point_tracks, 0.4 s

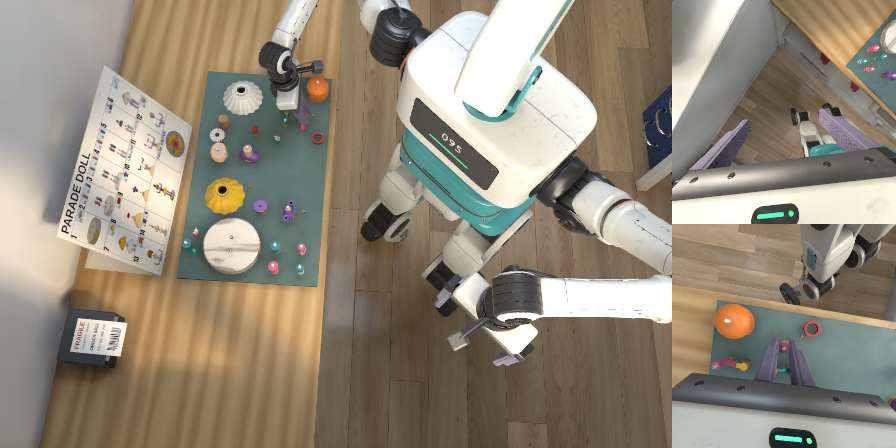R -85 -291 1580, 21 33 92, -4 94 -33, 19. L 237 185 1036, -2 33 94, -69 -69 23, 128. Base. Camera 1436, 2 -33 -94
0: (291.0, 90.2, 1.469)
1: (303.7, 108.1, 1.586)
2: (302.8, 120.8, 1.573)
10: (488.0, 315.3, 0.923)
11: (439.3, 297.8, 1.053)
12: (501.5, 359.4, 1.019)
base: (0.000, 0.000, 0.000)

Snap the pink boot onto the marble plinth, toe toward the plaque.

0: (290.7, 87.9, 1.457)
1: (303.2, 109.2, 1.570)
2: (302.8, 115.9, 1.564)
10: (487.9, 315.3, 0.923)
11: (439.2, 297.8, 1.053)
12: (501.5, 359.4, 1.019)
